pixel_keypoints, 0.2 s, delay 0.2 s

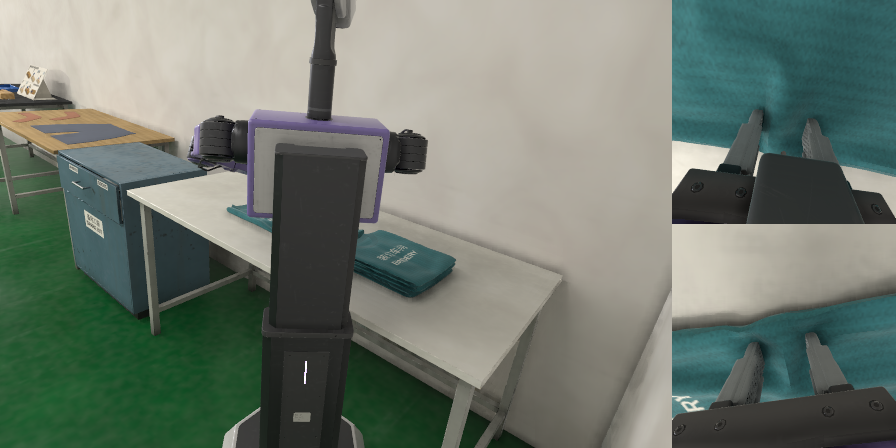R -74 -17 1806, -9 92 39, 77 31 -56, 46. L -193 28 1668, -9 92 39, 77 31 -56, 45. Base. Camera 696, 9 -92 -38

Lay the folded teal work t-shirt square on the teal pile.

R484454502477491499486497503 L451467502454513504445507499 B500500500
